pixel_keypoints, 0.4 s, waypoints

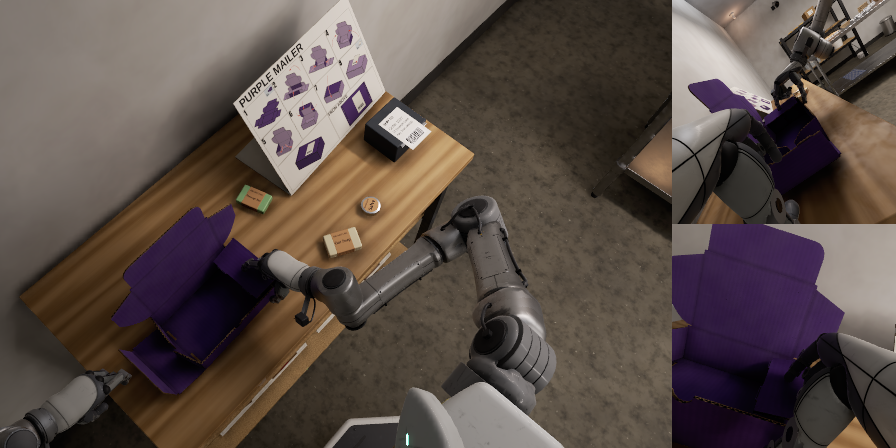R -174 135 1298, -51 38 77, -63 -77 -4, 53, tips 11 3 134, 16 97 136, 7 47 80, -11 43 71. L -442 343 1157, 20 18 96, -61 79 -1, 31, tips 14 -18 123, 16 -83 124, 7 -47 80, -11 -44 71. Base. Camera 1303, 2 -43 -90

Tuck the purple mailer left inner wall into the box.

R446562510433604508416575511t500499500i499474499m500500500r500500500 L243788539282771538294741525t500500500i500500500m500500500r500500500 B500500500
